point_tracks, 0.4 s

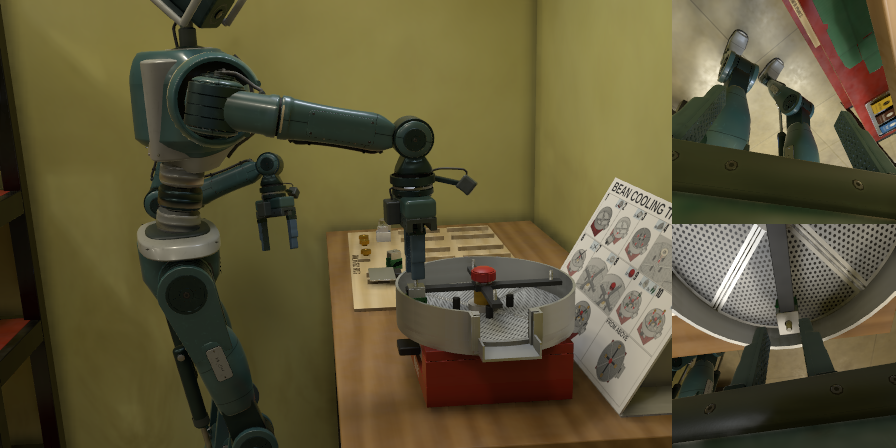R 126 70 1203, 5 97 24, 12 23 -97, 31. L -145 54 1947, 12 99 1, 65 -7 -75, 110. Base. Camera 549, -5 -97 -24
0: (412.0, 193.0, 1.174)
1: (410.6, 262.6, 1.227)
2: (417.7, 271.7, 1.178)
10: (273.0, 197.8, 1.946)
11: (294.0, 242.9, 1.898)
12: (263.8, 245.3, 1.996)
base: (0.000, 0.000, 0.000)

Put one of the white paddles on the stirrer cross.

0: (415.5, 165.5, 1.246)
1: (405.7, 233.8, 1.292)
2: (429.4, 238.1, 1.257)
10: (273.1, 197.8, 1.946)
11: (294.0, 242.9, 1.898)
12: (263.8, 245.4, 1.996)
